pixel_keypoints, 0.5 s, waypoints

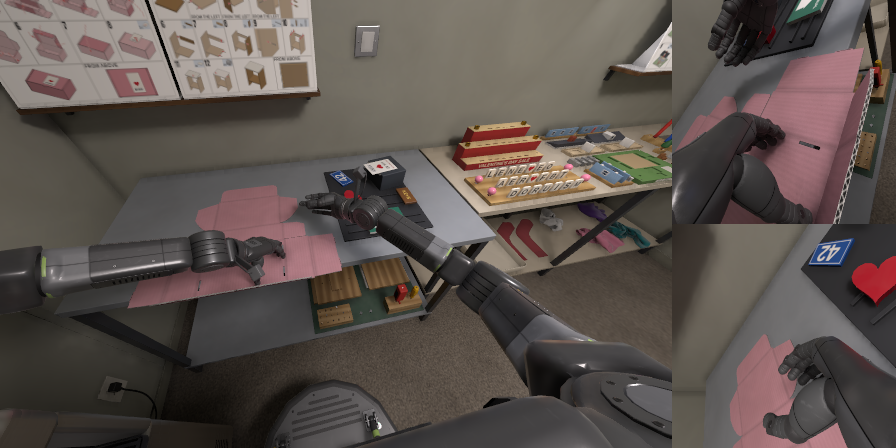R -91 -71 699, -99 2 14, 13 -30 95, 50, tips 15 14 124, 21 79 125, 4 80 125, -13 80 121, -27 82 109. L -192 126 650, 0 68 73, -49 64 -59, 90, tips 15 6 124, 21 -99 126, 4 -98 125, -12 -100 122, -28 -100 105. Base. Head -12 44. Camera 1380, 1 -68 -73

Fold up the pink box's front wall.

R504459597467446580471450577t499500500i500500500m500500500r500500500l500500500 L423525502419588497446542505t500500500i500500500m500497500r500500500l500500500 B500500500
